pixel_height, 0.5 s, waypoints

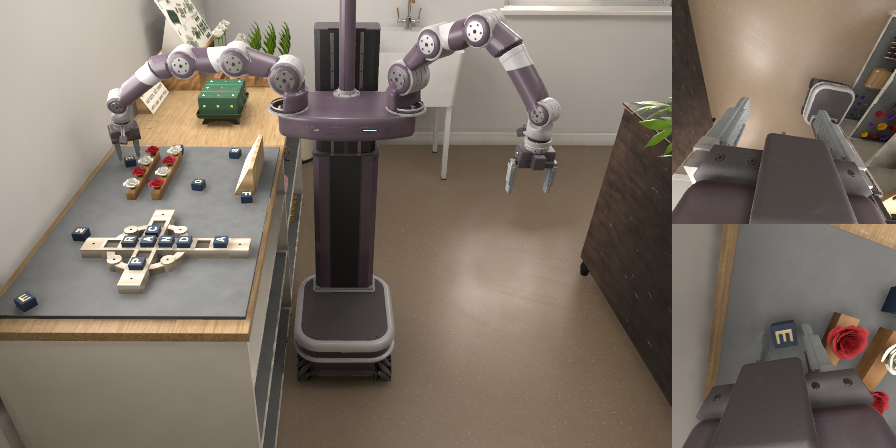R -729 876 1785, -12 96 24, 89 -1 46, 50. L 538 771 1363, 0 100 0, -100 0 1, 94. Base. Camera 932, 0 55 84, 100 0 0

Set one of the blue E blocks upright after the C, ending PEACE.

R128156043500500500465 L527187161 B500500500
